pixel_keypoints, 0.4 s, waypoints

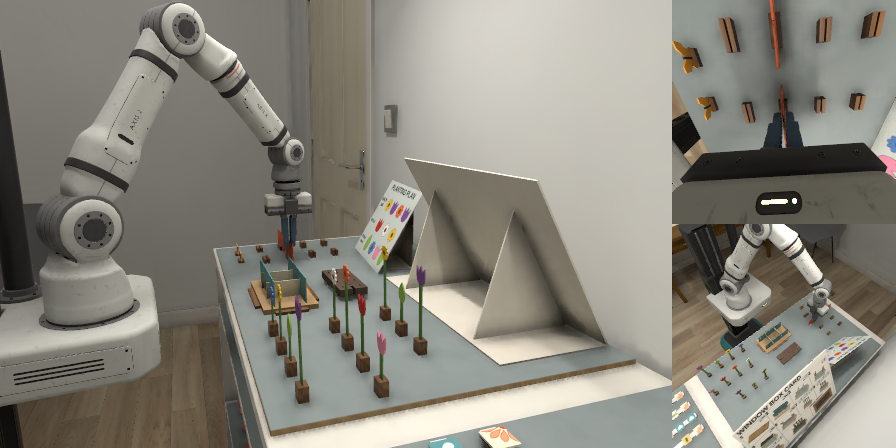R -117 44 1249, 1 98 21, 95 -8 29, 5. Camera 359, -1 -98 -21

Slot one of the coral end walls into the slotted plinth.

R451453500449523500456523499
